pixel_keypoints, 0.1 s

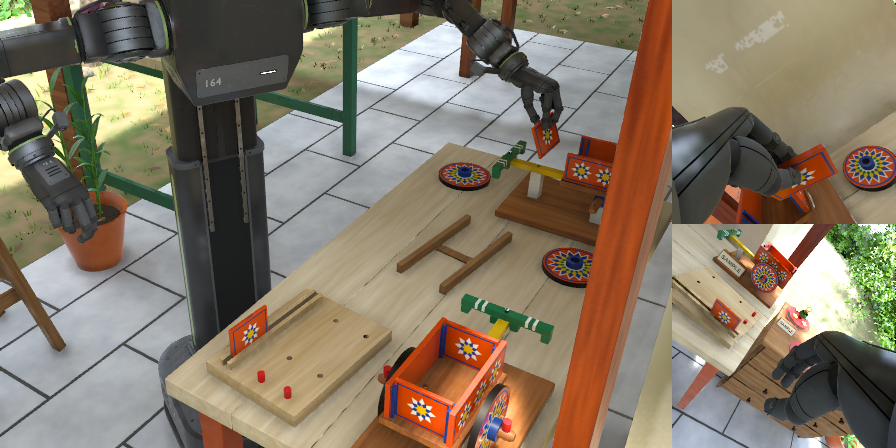R -385 9 1140, 1 84 54, 79 33 -52, 19, tips 13 23 105, 20 55 106, 6 55 106, -8 34 55, -18 33 50. L 409 -197 1497, 20 96 19, -76 3 65, 3, tips 12 -29 105, 20 -43 106, 5 -45 105, -8 -34 53, -18 -33 48. Base. Camera 872, 0 -84 -54

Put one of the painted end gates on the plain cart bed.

R227402500236503499250515501t500500500i500500500r500500499l500500500 L716243519724333515732330518t501496499i500499500m500501500r500500500l500500500 B500500500
